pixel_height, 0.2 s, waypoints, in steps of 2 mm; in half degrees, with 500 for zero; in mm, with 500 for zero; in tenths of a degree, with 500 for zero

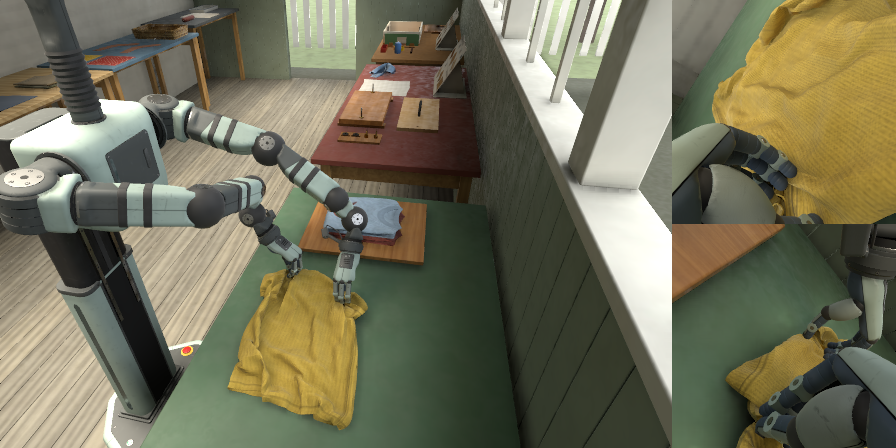R -136 778 882, 1 100 -1, 93 -1 -38, 0, tips 13 34 105, 18 43 106, 5 42 106, -11 38 103. L 1 793 802, 1 100 -5, 26 4 96, 32, tips 13 -17 104, 17 -61 105, 3 -61 105, -11 -62 102. Base. Camera 1610, -1 58 82, 100 2 0

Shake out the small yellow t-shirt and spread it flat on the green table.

R292269415500492498501t505538476i497477488m499489494r500500500 L342288415498494501502t500500500i500496501m500500500r500500500 B500500500
